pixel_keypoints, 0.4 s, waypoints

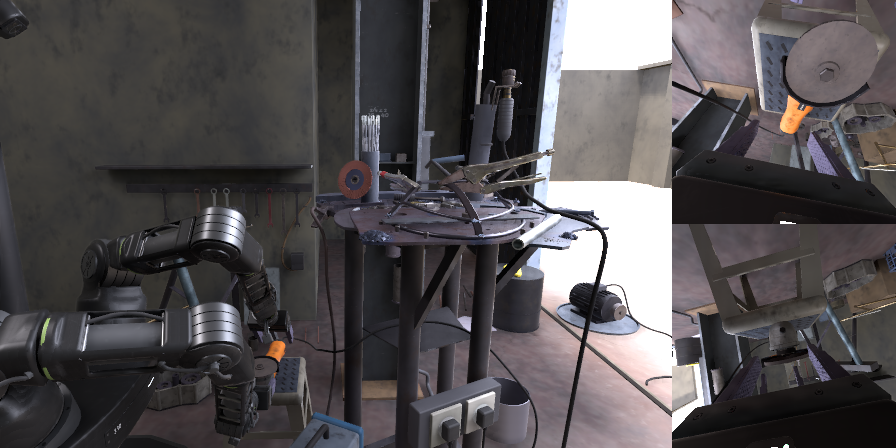R -221 443 1163, 0 9 100, -100 1 0, 79. L -187 355 1303, 6 63 78, -100 -1 8, 83. Camera 1059, 0 -98 -22

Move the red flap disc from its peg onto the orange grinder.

R410759491437737492401738492 L436604442422635446465629451
